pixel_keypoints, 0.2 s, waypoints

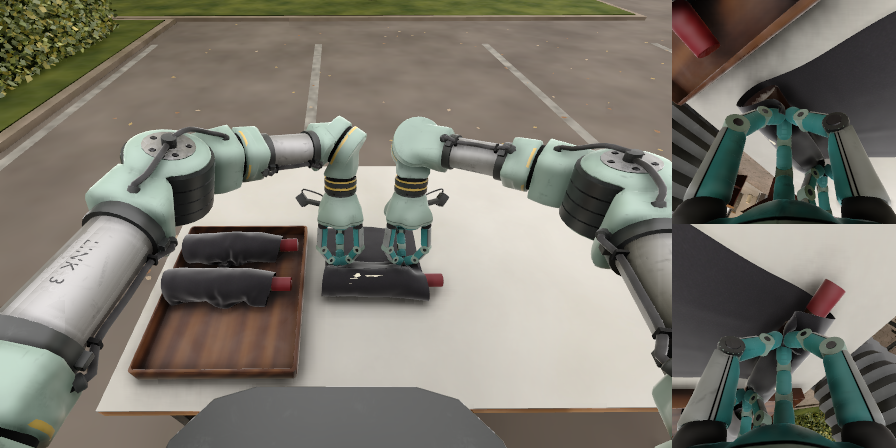R 139 72 657, 0 89 46, 0 46 -89, 1, tips 0 -10 144, 7 4 143, -7 4 143. L 8 73 655, 0 89 45, 0 -45 89, 0, tips 0 10 144, 6 -4 144, -5 -3 143. Base. Head 0 45. Camera 1396, 0 -70 -71

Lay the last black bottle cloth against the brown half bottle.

R571472502563544508566555496t500517490i479488485m521488484 L503472504t500489494i488507492m511506493 B500500500 E500500
